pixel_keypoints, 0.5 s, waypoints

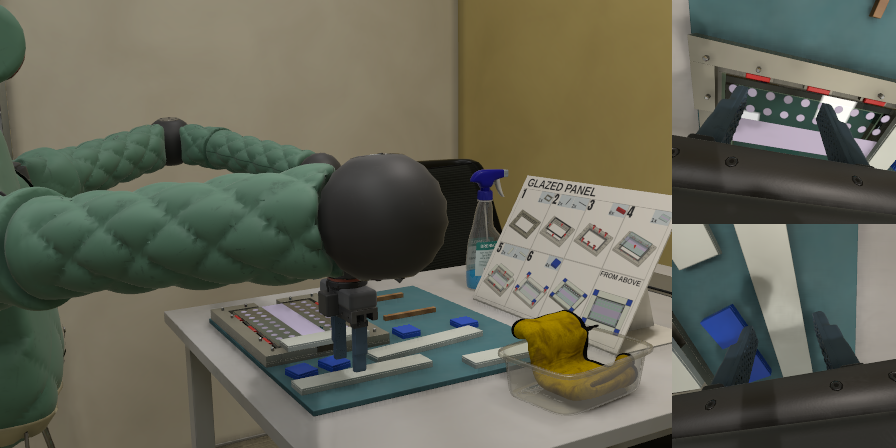R 22 213 1221, 3 98 18, 45 15 -88, 56. L -24 108 1548, 3 98 18, 43 15 -89, 70. Camera 476, -3 -98 -18

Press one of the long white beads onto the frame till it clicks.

R525604513517700510538721514 L485491500
